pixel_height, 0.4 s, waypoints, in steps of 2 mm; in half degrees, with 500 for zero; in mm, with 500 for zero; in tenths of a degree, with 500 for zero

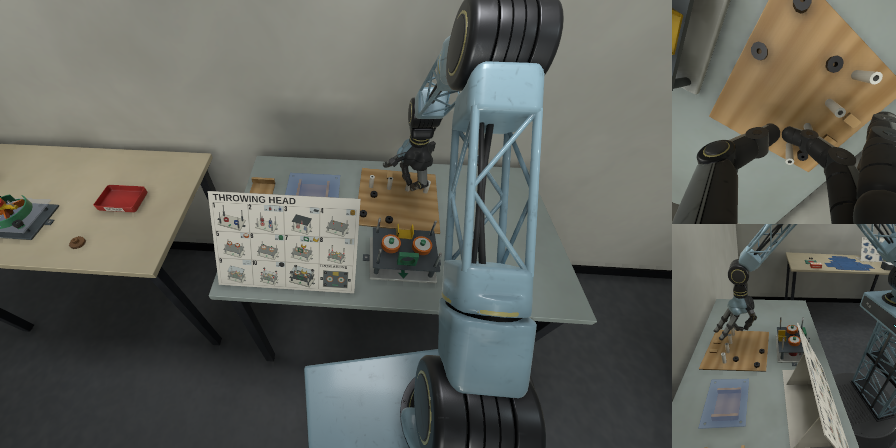R 261 780 796, 4 100 1, -43 1 90, 1, tips 0 -17 172, 30 117 164, 0 7 171, -30 119 162. Base. Camera 1714, 0 79 62, 100 0 0

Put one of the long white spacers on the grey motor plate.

R410173456499544505527t500490504i500508493m500518507r500505495
